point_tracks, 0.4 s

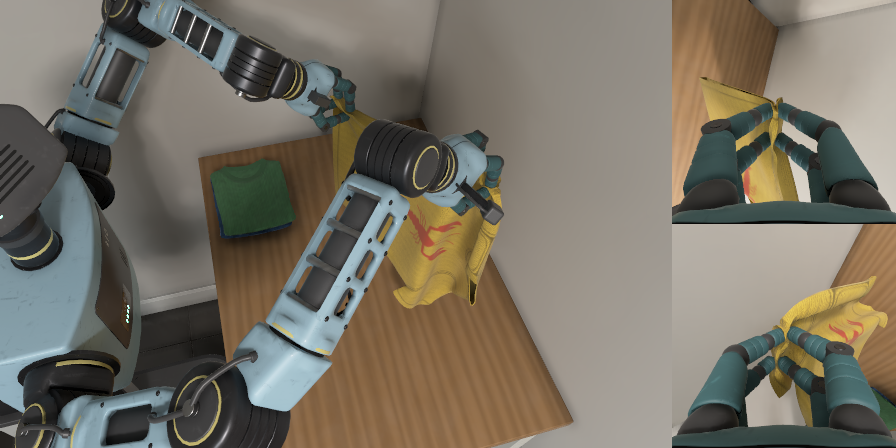R 192 -62 697, 59 2 81, -54 75 38, 0, tips 16 -5 131, 19 10 131, -19 0 129, -19 -16 130. L 14 -214 891, 59 2 81, 54 -75 -37, 0, tips 19 -1 129, 19 -17 129, -19 -20 129, -19 -4 128. Base. Camera 1033, 1 -57 -82
0: (439.3, 167.5, 0.600)
1: (481.8, 171.0, 0.693)
2: (472.3, 182.6, 0.701)
3: (0.016, -0.005, 0.131)
4: (0.019, 0.010, 0.131)
5: (-0.019, 0.000, 0.129)
6: (-0.019, -0.016, 0.130)
10: (298.3, 82.7, 0.794)
11: (346.3, 94.5, 0.888)
12: (340.0, 104.2, 0.895)
13: (0.019, -0.001, 0.129)
14: (0.019, -0.017, 0.129)
15: (-0.019, -0.020, 0.129)
16: (-0.019, -0.004, 0.128)
base: (0.000, 0.000, 0.000)

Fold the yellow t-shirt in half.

0: (439.4, 167.6, 0.600)
1: (482.0, 170.8, 0.693)
2: (472.3, 182.8, 0.701)
3: (0.018, 0.032, 0.100)
4: (0.019, -0.039, 0.082)
5: (-0.019, -0.041, 0.083)
6: (-0.019, 0.031, 0.090)
10: (298.4, 82.6, 0.795)
11: (346.4, 94.4, 0.888)
12: (340.1, 104.2, 0.895)
13: (0.019, -0.031, 0.102)
14: (0.019, 0.030, 0.091)
15: (-0.019, 0.028, 0.093)
16: (-0.019, -0.042, 0.084)
